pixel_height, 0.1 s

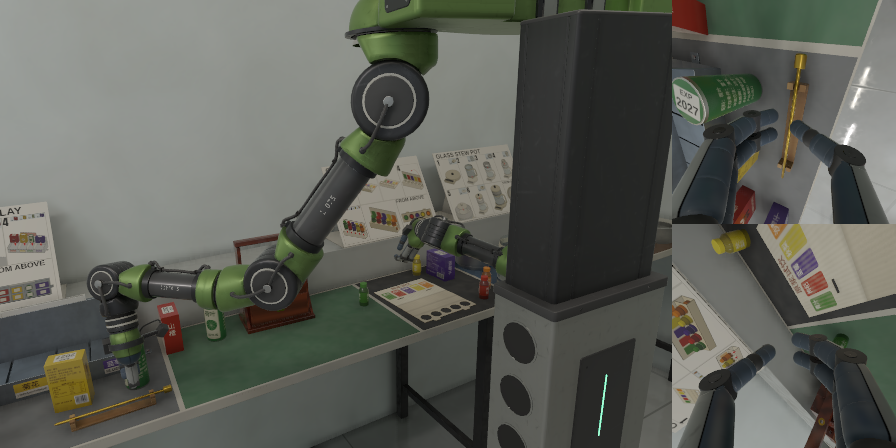R 184 498 1392, -37 71 60, -10 61 -78, 18, tips 0 -18 146, 12 17 147, -12 17 147. L -472 580 882, -19 93 33, 47 38 -80, 13, tips 0 15 146, 12 -15 147, -12 -14 146. Base. Camera 664, -1 27 96, 100 4 0

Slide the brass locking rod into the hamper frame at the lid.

R400251166500500500499t500500500i500500500m500500500 L130382069497503499499t500500500i500500499m500500500 B500500500
